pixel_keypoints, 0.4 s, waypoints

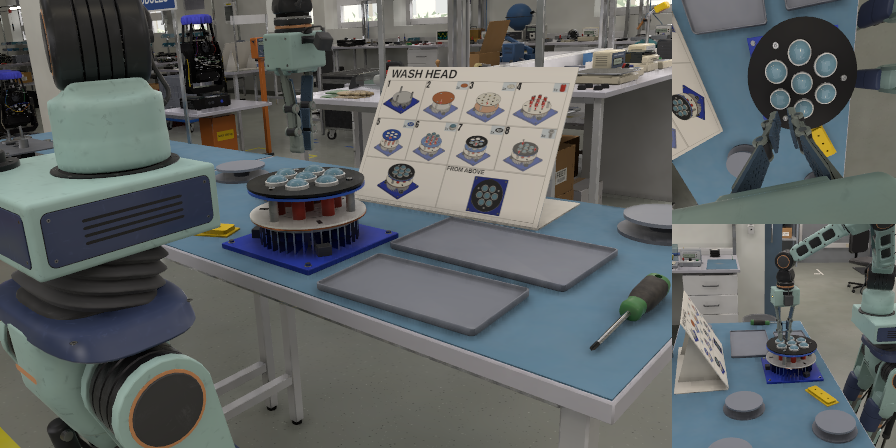R -60 -148 1152, 6 95 29, -59 27 -76, 15. Base. Camera 371, -6 -95 -30

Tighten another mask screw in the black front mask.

R468269488473372492472377486
